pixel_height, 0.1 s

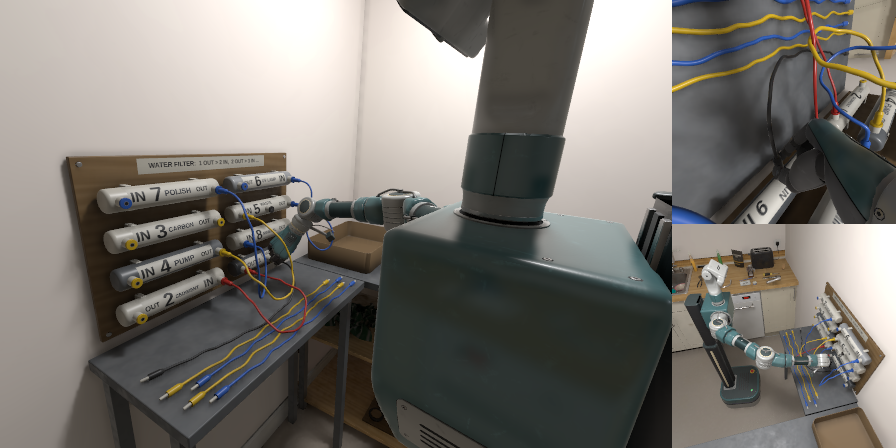R -181 408 978, -44 68 59, -39 44 -81, 1, tips 16 35 124, 16 58 126, 7 45 62, -10 43 56, -22 42 51. Base. Camera 505, 1 27 96, 100 -5 0

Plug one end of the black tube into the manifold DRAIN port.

R276259098500500500499t501518494i503481493m500500500r500500501l500500500 B500500500
